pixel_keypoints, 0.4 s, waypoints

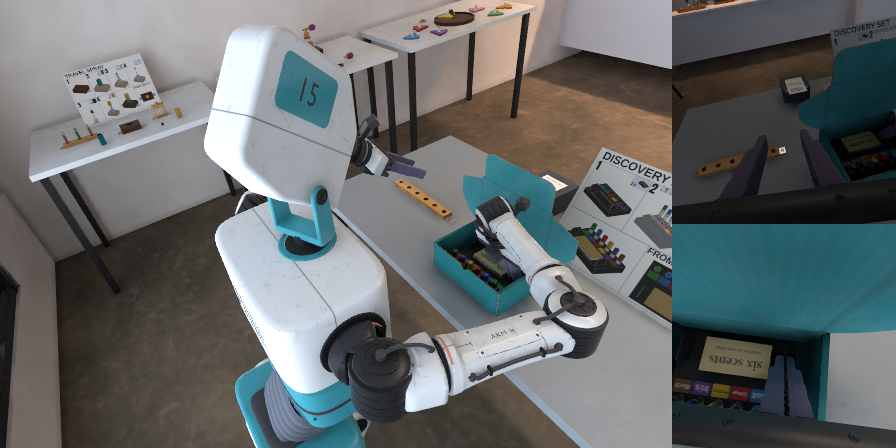R 449 125 1092, 45 57 69, 48 50 -72, 2. L 211 -148 1161, 84 16 52, 37 54 -76, 49. Base. Camera 875, -14 -78 -61

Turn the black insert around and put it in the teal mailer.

R668535500671566504682578496 L542400501582422508573410494 B500500500
